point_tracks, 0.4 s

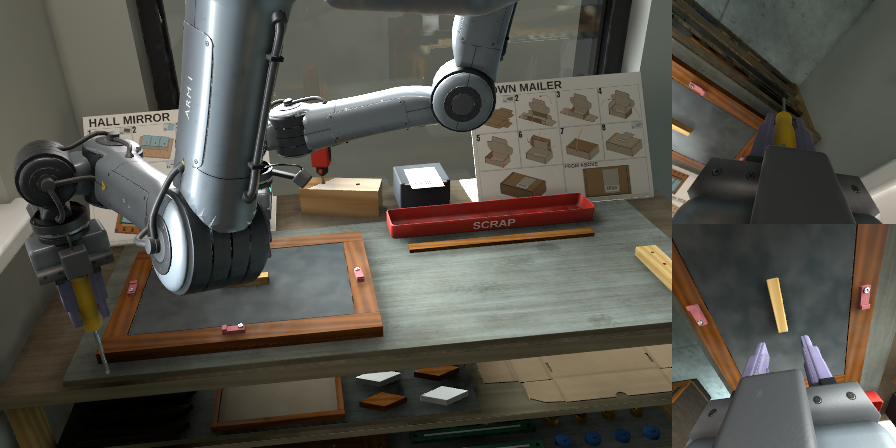R -135 37 1134, 7 88 47, -7 -46 88, 47. L -345 121 852, 6 88 47, -84 30 -45, 27. Base. Camera 671, -6 -88 -47
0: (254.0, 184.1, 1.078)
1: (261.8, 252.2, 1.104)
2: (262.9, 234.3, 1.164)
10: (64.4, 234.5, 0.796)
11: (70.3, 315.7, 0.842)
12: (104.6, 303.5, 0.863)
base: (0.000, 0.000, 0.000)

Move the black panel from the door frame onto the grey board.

0: (232.5, 203.2, 1.090)
1: (240.3, 270.2, 1.116)
2: (242.6, 251.6, 1.176)
10: (64.5, 234.8, 0.796)
11: (80.5, 312.5, 0.848)
12: (95.2, 307.2, 0.857)
